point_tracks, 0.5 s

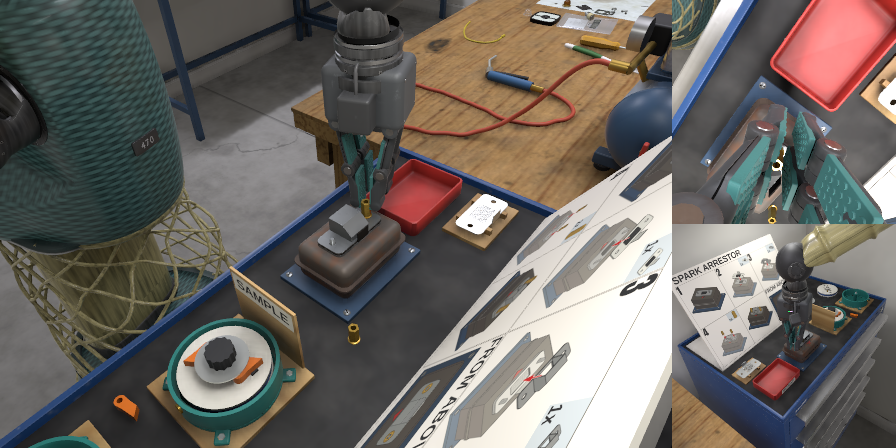R 40 -45 568, 6 74 66, 93 20 -31, 9. Camera 438, -5 -74 -67
0: (368.5, 84.5, 0.489)
1: (358.5, 180.7, 0.573)
2: (383.0, 185.1, 0.564)

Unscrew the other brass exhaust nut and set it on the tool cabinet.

0: (382.1, 89.8, 0.478)
1: (373.6, 178.3, 0.574)
2: (390.9, 200.5, 0.543)
